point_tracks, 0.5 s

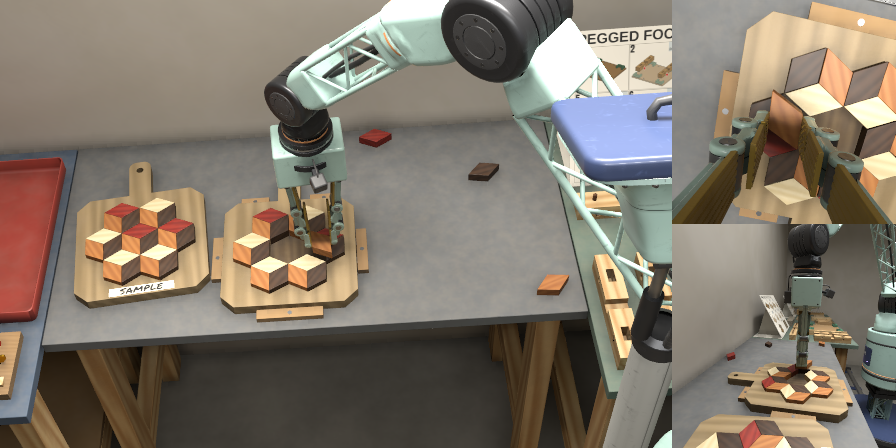R -30 13 1847, 8 65 75, -99 13 -1, 33. Base. Camera 2285, -6 -65 -76
0: (312.3, 185.2, 1.757)
1: (333.0, 228.2, 1.847)
2: (304.1, 232.0, 1.847)
base: (0.000, 0.000, 0.000)

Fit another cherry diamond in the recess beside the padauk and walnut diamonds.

0: (305.3, 186.1, 1.763)
1: (322.9, 229.8, 1.853)
2: (298.7, 231.3, 1.854)
